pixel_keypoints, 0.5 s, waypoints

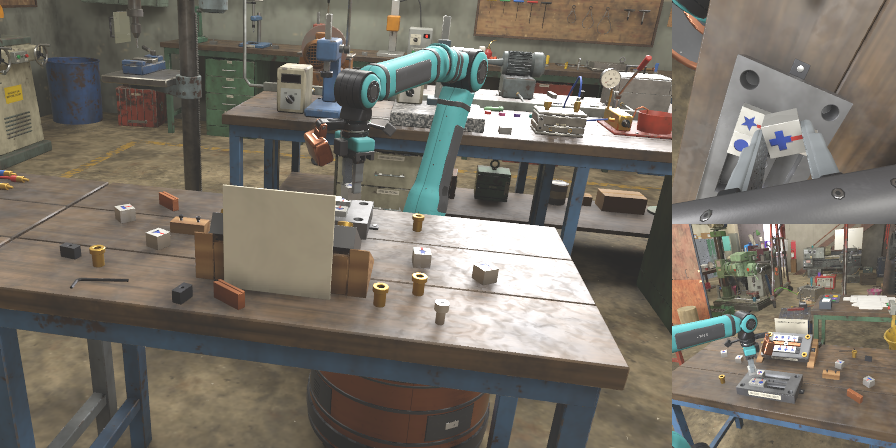R 37 -91 1399, -4 93 35, 46 33 -82, 35. Base. Camera 524, 5 -93 -36

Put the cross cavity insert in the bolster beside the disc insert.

R483355526482426517481430536
